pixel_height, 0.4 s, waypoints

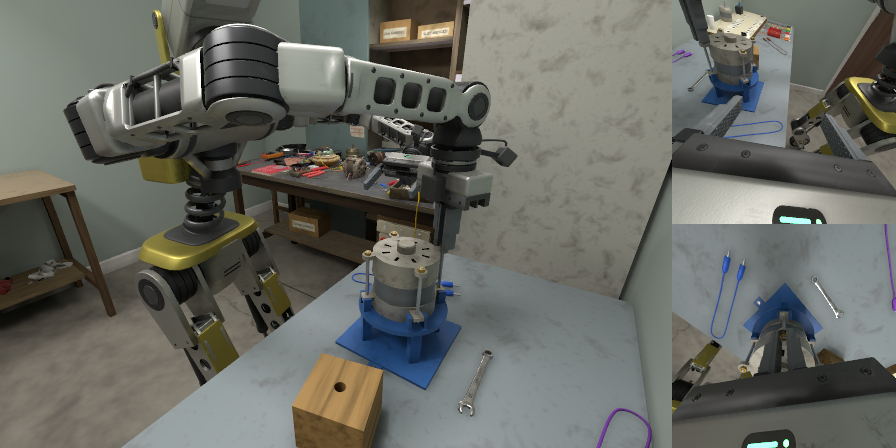R 174 237 486, 0 100 0, 40 0 -92, 9. L 123 228 756, -56 35 -75, -80 0 60, 110. Base. Camera 426, -1 39 92, 100 2 0

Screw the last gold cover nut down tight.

R443240188501608500491 L388187198 B500500500
